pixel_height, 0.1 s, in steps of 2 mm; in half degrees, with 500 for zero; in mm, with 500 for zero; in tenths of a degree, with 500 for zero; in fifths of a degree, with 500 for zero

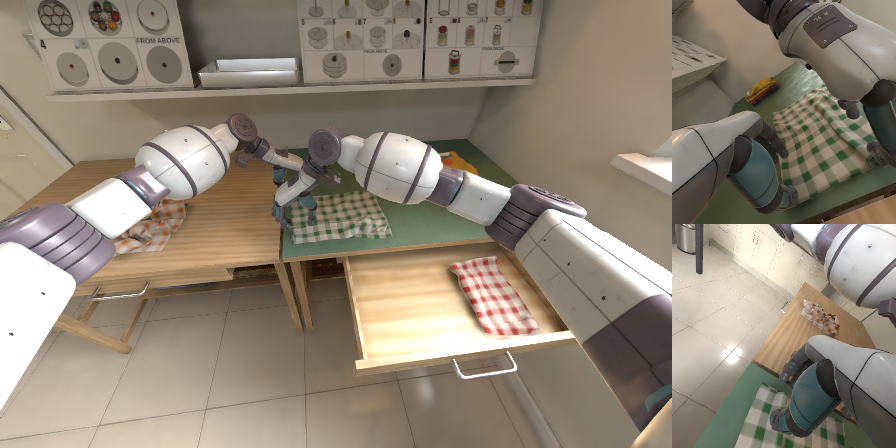R -113 481 481, 7 100 1, -99 7 -10, 47, tips 21 24 153, 30 92 155, 6 91 155. L -138 479 633, 9 100 3, -97 10 -21, 47, tips 21 -24 153, 30 -91 154, 6 -92 154. Base. Head -9 46. Camera 1324, 0 71 70, 100 0 0

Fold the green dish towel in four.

R298221420500500500501t500500500i500500500m500500500 L296191420499500500499t500500500i500500500m500500500 B500500500 E499500
